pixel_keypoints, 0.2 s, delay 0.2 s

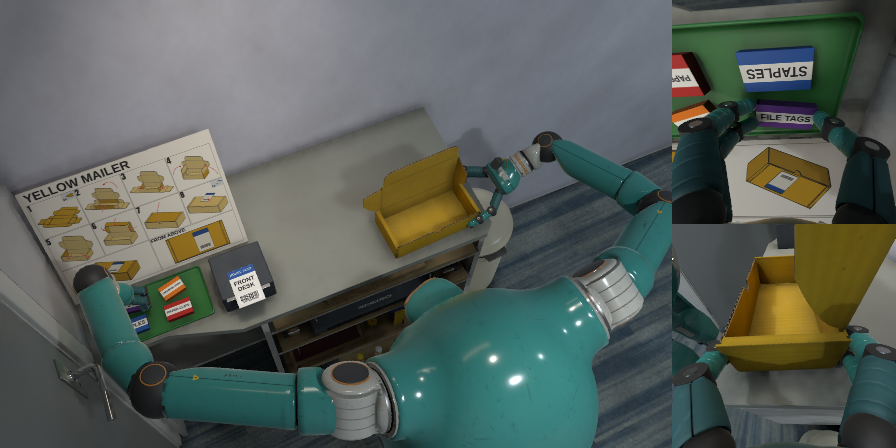R 299 -53 1665, -82 54 20, -42 -80 44, 104, tips 0 -61 146, 12 60 147, -12 60 147. L -475 187 1572, -2 31 95, -96 26 -11, 62, tips 0 41 145, 12 -38 146, -12 -37 146. Base. Camera 2332, -4 -47 -88

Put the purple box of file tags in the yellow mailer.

R667425502634494504612441500t500526501i500476501m500476501 L272600487275622488301612487t500493500i500508500m500506500
